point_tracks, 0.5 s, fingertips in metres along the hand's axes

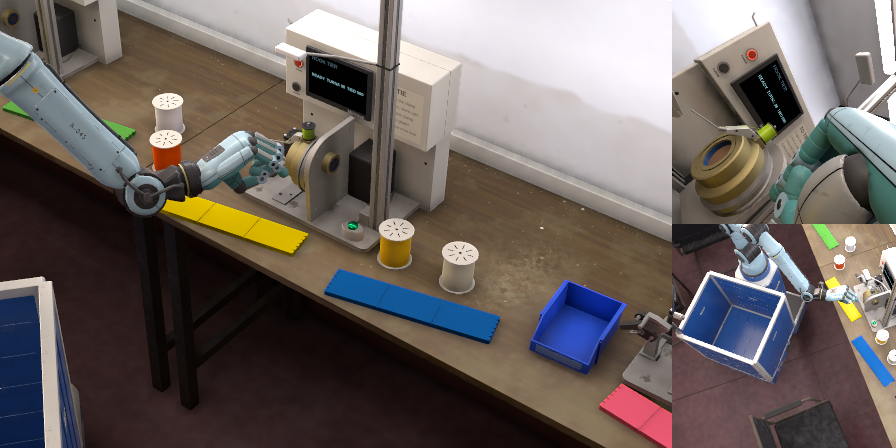R -100 -93 1986, 80 33 49, 45 -89 -13, 0, tips 25 53 95, 20 57 148, 7 52 89, -12 48 78, -27 46 71. Camera 1305, 2 -78 -62
0: (222.9, 147.4, 1.927)
1: (277.1, 176.8, 1.987)
2: (282.0, 166.9, 1.984)
3 thumb: (0.025, 0.053, 0.095)
4 index: (0.020, 0.057, 0.148)
5 middle: (0.007, 0.052, 0.089)
6 ring: (-0.012, 0.048, 0.078)
7 little: (-0.027, 0.046, 0.071)

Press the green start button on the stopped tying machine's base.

0: (292.2, 178.0, 1.916)
1: (337.7, 207.2, 1.991)
2: (343.6, 198.0, 1.988)
3 thumb: (0.026, 0.053, 0.096)
4 index: (0.021, 0.056, 0.149)
7 little: (-0.026, 0.046, 0.071)
